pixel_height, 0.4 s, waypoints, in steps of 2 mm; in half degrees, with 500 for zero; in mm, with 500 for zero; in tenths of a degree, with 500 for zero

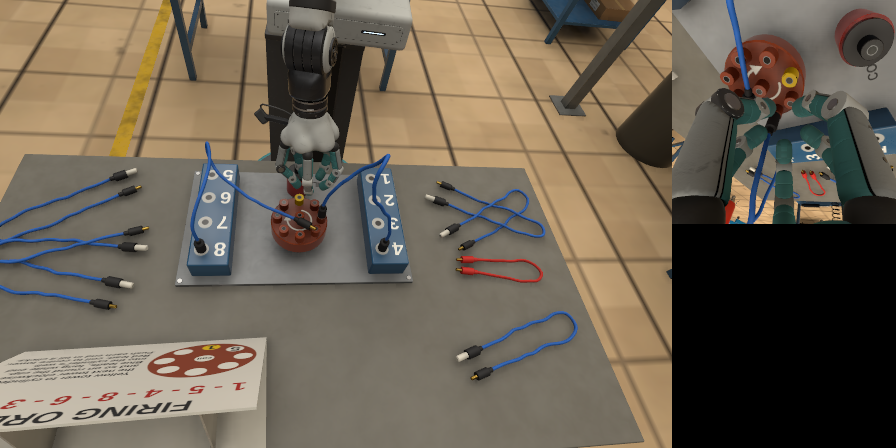R 17 577 471, 7 97 -23, 97 -2 25, 36, tips 0 -27 146, 25 -8 147, 15 21 147, -15 21 147, -25 -8 147. Base. Camera 1537, 10 84 54, 99 -12 0

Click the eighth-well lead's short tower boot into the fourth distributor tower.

R299164490512548492499t500500500i500499500m500500500r500500500l500500500 B500500500
